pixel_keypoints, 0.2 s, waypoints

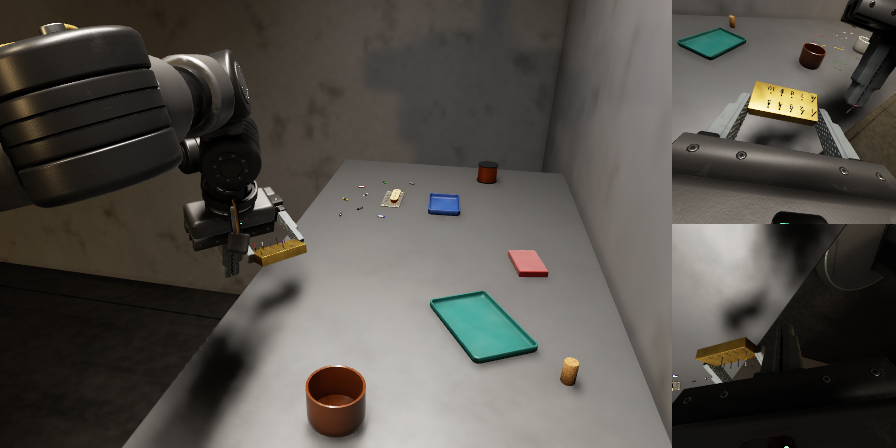R -155 62 753, -14 72 68, -87 23 -43, 1. L -102 36 839, 54 63 -57, -82 25 -51, 80. Camera 472, -1 -91 -42

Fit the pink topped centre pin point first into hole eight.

R393453514414539516398543523 L405466500412543503460520497
